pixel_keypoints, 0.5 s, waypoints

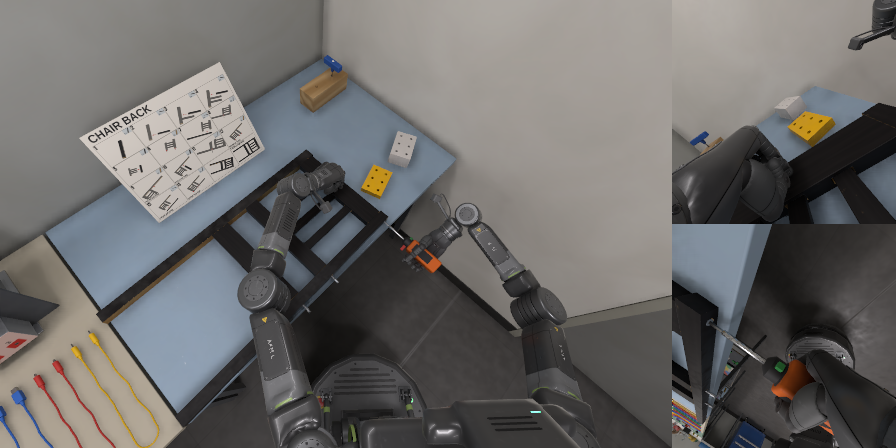R 220 110 981, -78 55 -30, -10 37 93, 0, tips 16 39 120, 21 56 122, 5 44 121, -12 48 119, -27 62 108. L 13 -125 1052, 26 22 94, -66 75 1, 0, tips 21 -44 80, 17 -47 124, 6 -44 75, -10 -41 66, -22 -39 60. Base. Camera 930, 7 -42 -90

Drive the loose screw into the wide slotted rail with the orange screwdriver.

R594517503569548501567551500t501527487i499488496m499493496r500499500l501498500 L493430526500453523504447523t500500501i497502499m500500500r500500500l499500500 B500500500
